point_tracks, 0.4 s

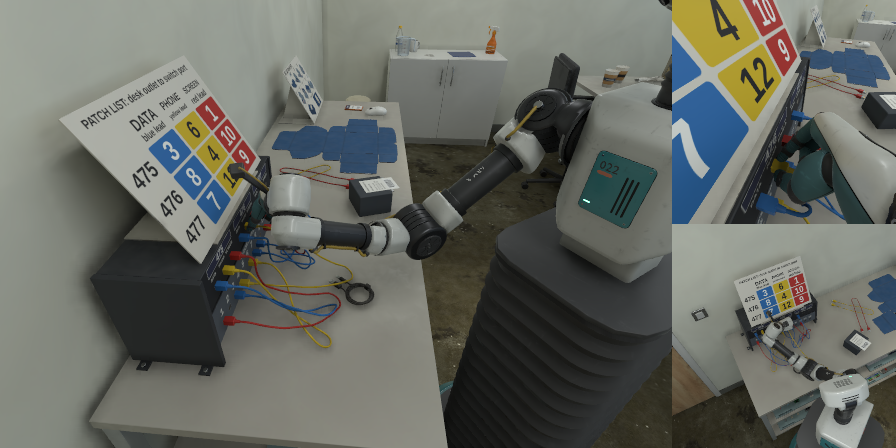R -196 -2 862, -57 62 54, 9 -61 79, 1, tips 11 36 123, 16 58 126, 6 45 63, -10 43 56, -22 42 51. Base. Camera 683, 0 -81 -58
0: (274.5, 187.0, 0.797)
1: (248.3, 224.9, 0.854)
2: (250.7, 219.4, 0.870)
3: (0.011, 0.036, 0.123)
4: (0.016, 0.058, 0.126)
5: (0.006, 0.045, 0.063)
6: (-0.010, 0.043, 0.056)
7: (-0.022, 0.042, 0.051)
base: (0.000, 0.000, 0.000)

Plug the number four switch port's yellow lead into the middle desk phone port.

0: (278.2, 184.7, 0.792)
1: (251.0, 224.5, 0.845)
2: (254.7, 216.2, 0.869)
3: (0.012, 0.027, 0.123)
4: (0.015, 0.067, 0.125)
5: (0.006, 0.045, 0.064)
7: (-0.022, 0.041, 0.051)
